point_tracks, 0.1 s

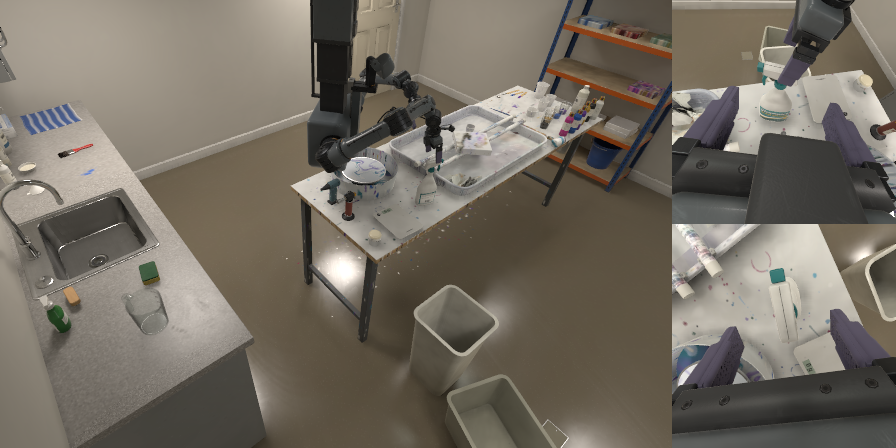R 481 -341 1972, 18 67 72, 31 65 -69, 94. L 444 -504 2026, 25 93 -26, -95 19 -24, 94. Base. Camera 1324, 2 -73 -68
0: (432.5, 133.6, 1.886)
1: (427.1, 147.9, 2.011)
2: (438.1, 160.2, 1.932)
10: (415.2, 103.4, 2.056)
11: (412.3, 125.2, 2.012)
12: (432.4, 122.2, 2.039)
base: (0.000, 0.000, 0.000)

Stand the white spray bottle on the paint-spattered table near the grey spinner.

0: (433.0, 128.2, 1.865)
1: (427.5, 142.9, 1.991)
2: (438.6, 155.2, 1.912)
